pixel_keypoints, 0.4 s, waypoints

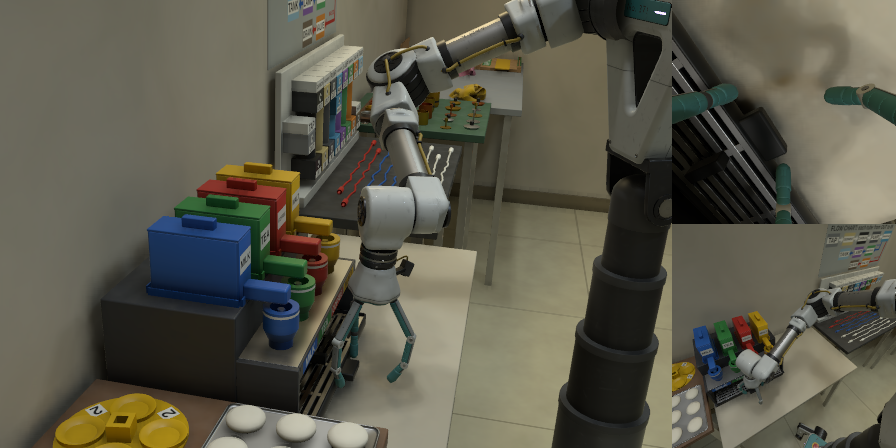R 47 247 1296, -10 92 39, 28 40 -87, 90, tips 0 -53 199, 41 24 199, -47 27 199. Base. Camera 742, 3 -93 -37

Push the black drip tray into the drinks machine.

R532622501516692496533738506t500506500i493495499m508495500 B500500500
